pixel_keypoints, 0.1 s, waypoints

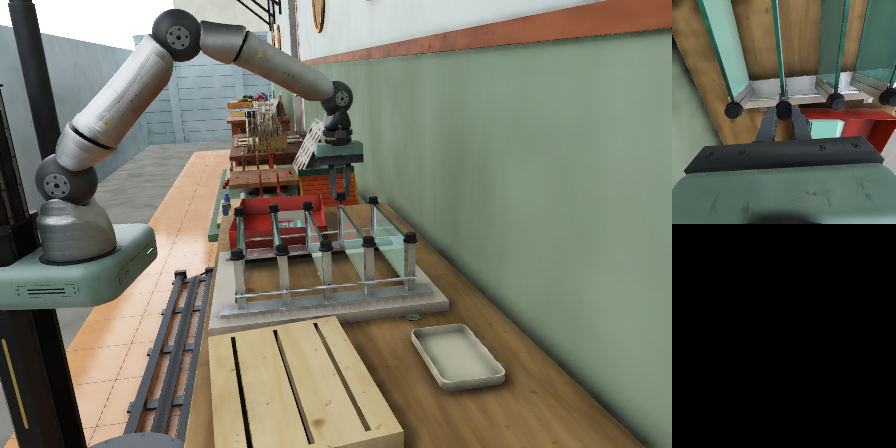R 11 -77 1218, 4 95 30, -98 9 -15, 20. Base. Camera 1253, -4 -95 -30

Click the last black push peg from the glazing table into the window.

R501382501507454500499455502 B500500500
